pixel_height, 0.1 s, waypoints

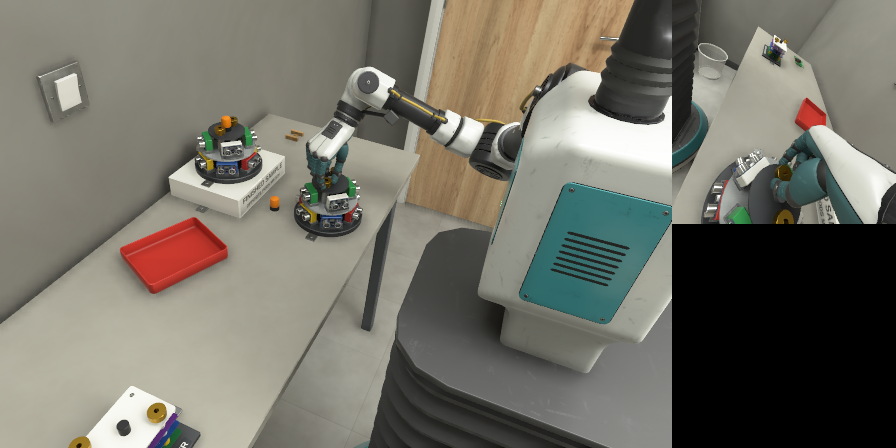R 29 616 920, 0 100 0, -71 0 -71, 9, tips 15 30 125, 15 63 126, 6 43 74, -10 41 66, -21 39 60. Base. Camera 737, 5 63 78, 100 -7 0

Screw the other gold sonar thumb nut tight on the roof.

R327181120500505500491t500505498i500496498m500500500r500500499l500500499 B500500500
